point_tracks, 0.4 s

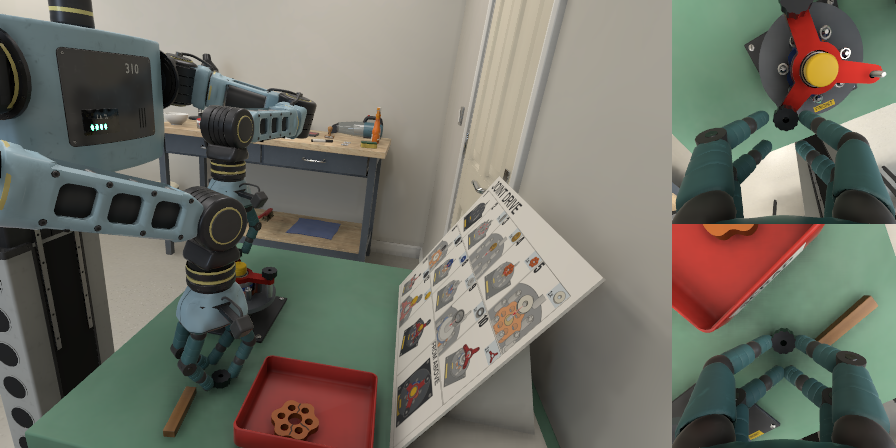R -170 199 538, -8 93 35, -74 17 -65, 20, tips 19 -18 131, 19 18 131, -19 7 127, -19 -7 127. L -200 44 723, -9 94 34, -60 22 -77, 30, tips 19 23 131, 19 -23 131, -19 -21 131, -19 21 130. Base. Camera 403, 9 -94 -34
0: (210.9, 290.7, 0.497)
1: (226.6, 360.2, 0.551)
2: (199.3, 372.1, 0.525)
3: (0.019, -0.018, 0.131)
4: (0.019, 0.018, 0.131)
5: (-0.019, 0.007, 0.127)
6: (-0.019, -0.007, 0.127)
10: (227.5, 184.1, 0.682)
11: (217.0, 250.1, 0.703)
12: (238.8, 242.9, 0.742)
13: (0.019, 0.023, 0.131)
14: (0.019, -0.023, 0.131)
15: (-0.019, -0.021, 0.131)
16: (-0.019, 0.021, 0.130)
base: (0.000, 0.000, 0.000)

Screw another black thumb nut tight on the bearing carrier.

0: (210.9, 290.7, 0.496)
1: (221.9, 362.3, 0.546)
2: (204.4, 369.9, 0.530)
3: (0.019, -0.011, 0.129)
4: (0.019, 0.005, 0.126)
5: (-0.019, 0.005, 0.127)
6: (-0.019, -0.005, 0.127)
10: (223.5, 187.1, 0.662)
11: (227.4, 255.6, 0.687)
12: (221.4, 246.4, 0.720)
13: (0.018, 0.018, 0.131)
14: (0.019, -0.019, 0.131)
15: (-0.019, -0.017, 0.131)
16: (-0.019, 0.018, 0.131)
